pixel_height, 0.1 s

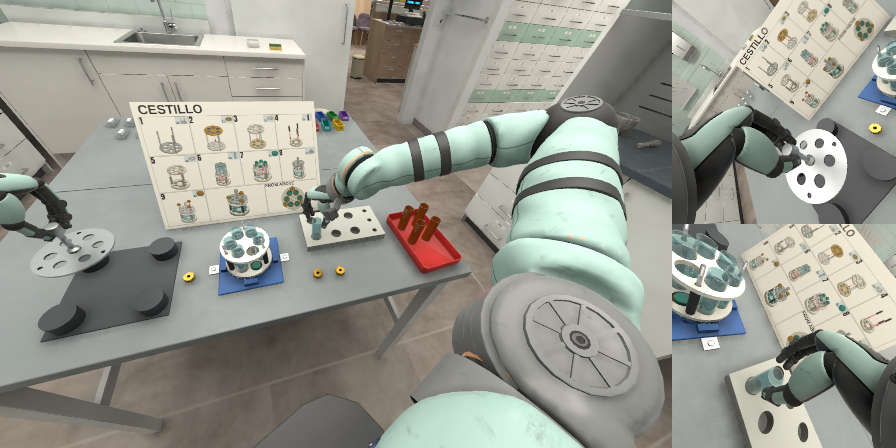R -9 407 410, 0 100 0, -73 0 69, 36, tips 13 15 105, 20 63 105, 5 63 105. L -395 293 239, 0 100 0, 13 0 -99, 10, tips 13 -26 104, 20 -49 105, 5 -50 105. Base. Camera 495, 7 71 70, 100 -9 0

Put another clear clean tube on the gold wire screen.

R316220080500500500501t500500500i500500500m500500500 L051227202500500500490t500490497i498507498m500504499 B500500500
